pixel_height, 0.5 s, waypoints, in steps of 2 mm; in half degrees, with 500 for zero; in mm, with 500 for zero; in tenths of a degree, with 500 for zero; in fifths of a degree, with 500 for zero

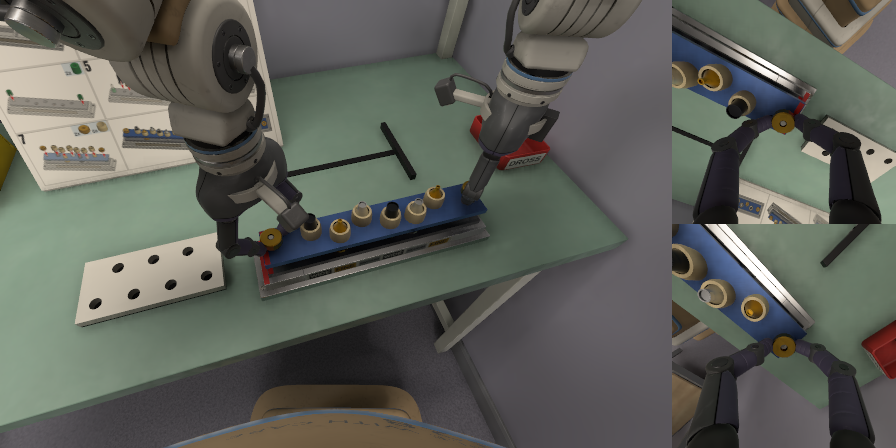R 191 334 294, 0 100 0, 51 0 86, 21, tips 0 -19 145, 0 18 145. L -82 336 213, 4 100 5, -69 6 -73, 21, tips 0 18 145, 0 -19 146. Base. Head 0 55. Camera 1281, 0 82 57, 100 0 0

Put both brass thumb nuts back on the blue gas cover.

R472187472500559500486t500525488i500464480 L270236473500559499485t500482492i500527488 B500500500
